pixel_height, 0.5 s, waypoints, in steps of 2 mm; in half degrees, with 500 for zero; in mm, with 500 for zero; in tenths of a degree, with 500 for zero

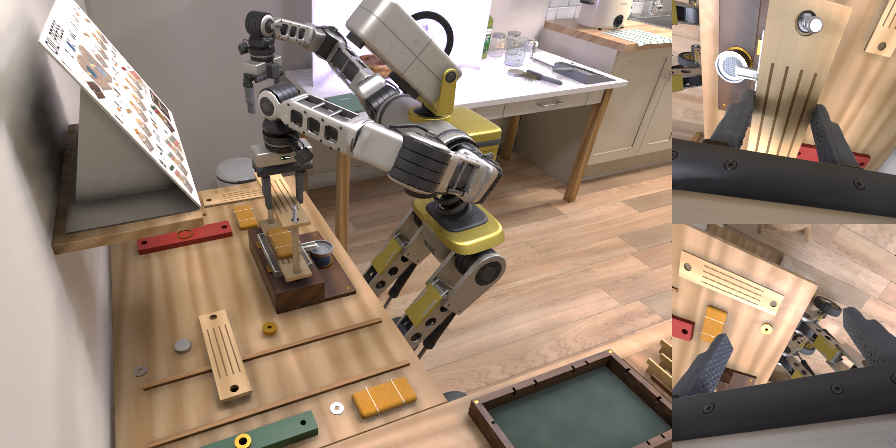R -191 484 1325, 0 100 0, 53 0 85, 110. L -98 519 855, 0 100 0, -93 0 -37, 55. Base. Camera 1539, 1 56 83, 100 -2 0

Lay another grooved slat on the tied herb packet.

R264101528 L285226476500500500490 B500500500
